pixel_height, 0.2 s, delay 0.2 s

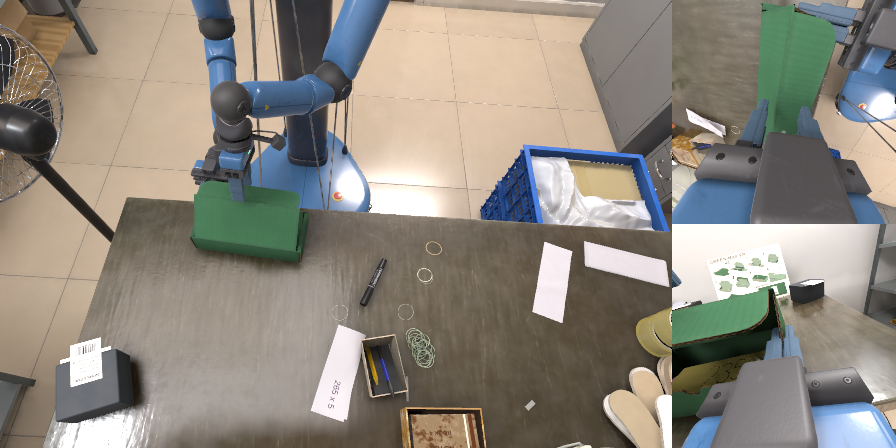R -293 889 518, -16 -1 -99, -99 2 16, 6. L -180 797 515, -3 97 -24, 13 24 96, 44. Base. Camera 973, 4 88 47, 100 -5 0

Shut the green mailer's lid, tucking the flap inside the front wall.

R201205083500500500494 L241187177500500500522 B500500500
